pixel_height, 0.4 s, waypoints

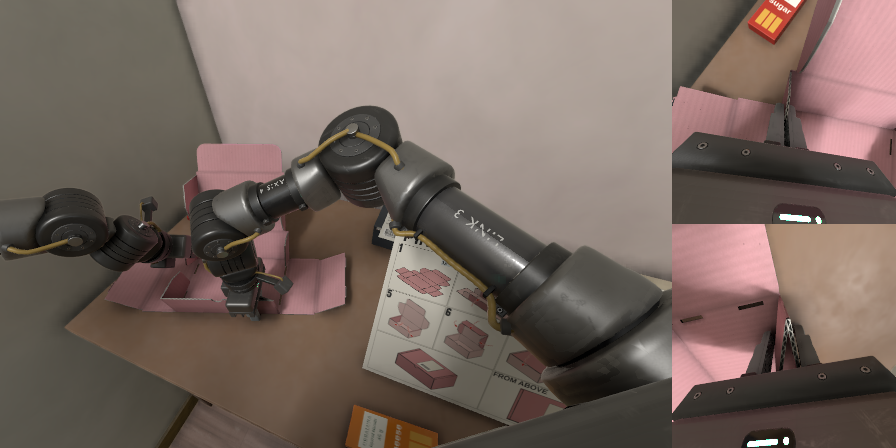R -179 580 303, 0 100 2, -1 2 -100, 30. L -360 527 433, 0 80 60, 100 2 -2, 3. Base. Camera 594, 0 71 70, 100 0 0

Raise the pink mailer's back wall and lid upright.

R258309000498501500501 L189257049488503499497 B500500500
